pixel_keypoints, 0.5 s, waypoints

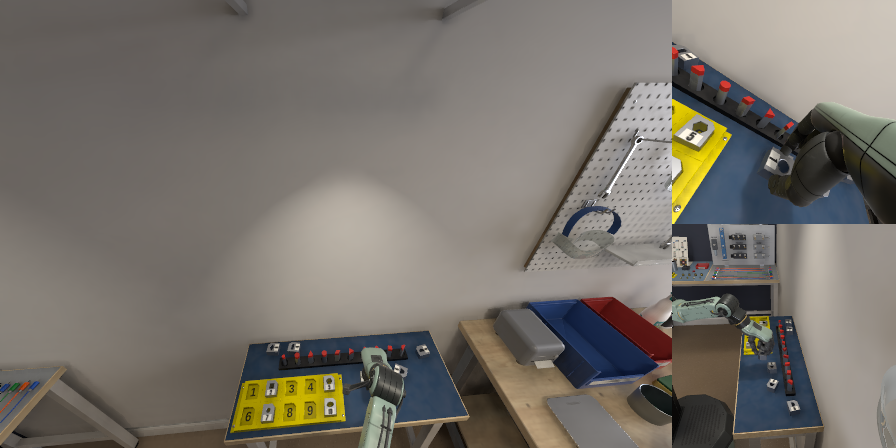R 111 528 776, 0 85 52, 4 -52 85, 17, tips 19 31 148, 21 82 150, 8 54 75, -13 52 68. Base. Head -5 31. Camera 921, 0 -85 -52

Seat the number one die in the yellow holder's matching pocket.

R489699490492733501488723481t503526492i504474492m500500501r500500500 B500500500
